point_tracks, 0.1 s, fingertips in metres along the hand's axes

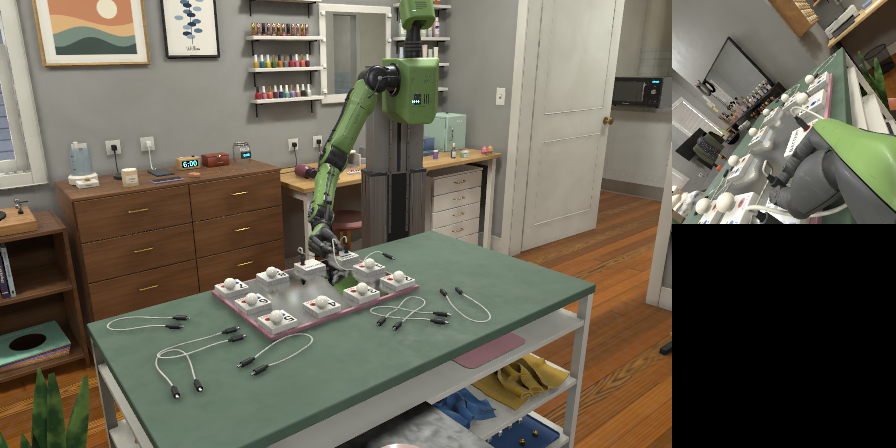R 1 75 1568, 66 42 -63, -75 27 -61, 0, tips 18 39 124, 16 59 125, 7 45 63, -10 43 56. Base. Camera 1415, -2 -96 -29
0: (309.6, 231.1, 1.643)
1: (337.8, 247.6, 1.574)
2: (332.7, 249.7, 1.562)
3 thumb: (0.018, 0.039, 0.124)
4 index: (0.016, 0.059, 0.125)
5 middle: (0.007, 0.045, 0.063)
6 ring: (-0.010, 0.043, 0.056)
base: (0.000, 0.000, 0.000)

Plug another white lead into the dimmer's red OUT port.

0: (310.6, 233.0, 1.650)
1: (338.7, 249.9, 1.582)
2: (333.6, 252.0, 1.570)
3 thumb: (0.019, 0.070, 0.108)
4 index: (0.022, 0.026, 0.108)
5 middle: (0.007, 0.045, 0.062)
